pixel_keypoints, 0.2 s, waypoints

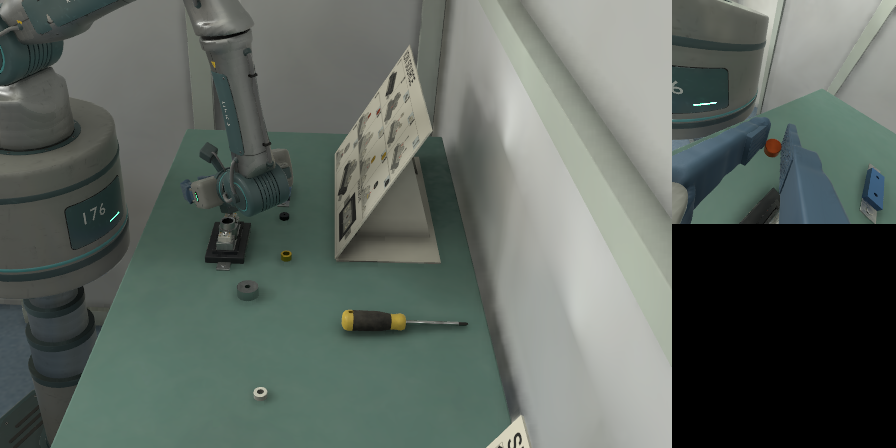R -254 -73 1416, -53 -6 85, 82 -31 49, 19. Camera 1601, 3 -85 -53

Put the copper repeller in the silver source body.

R417454477374458473389450473
